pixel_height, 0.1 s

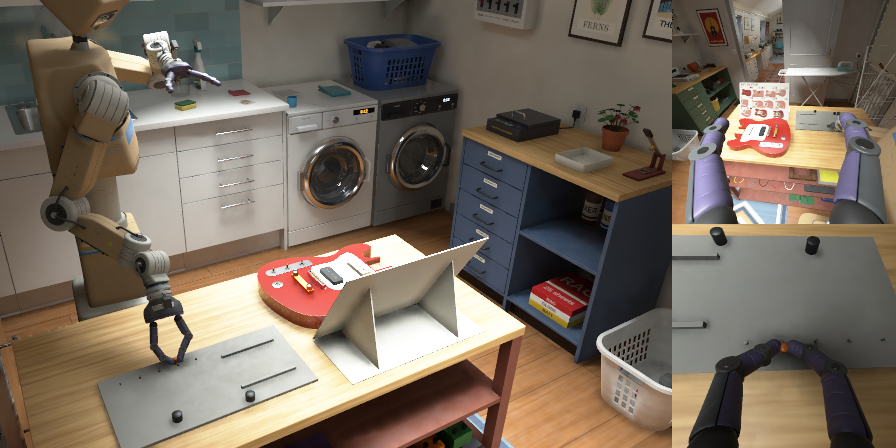R -360 954 1141, 31 74 -59, -88 0 -47, 5, tips 0 -11 145, 0 10 146. L -399 454 1741, 61 21 -76, -78 0 -62, 126, tips 0 75 146, 0 -74 147. Base. Camera 979, 1 46 89, 100 -3 0

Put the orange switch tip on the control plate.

R174355029500500500495t500514493i500478489 L193085524500500500500
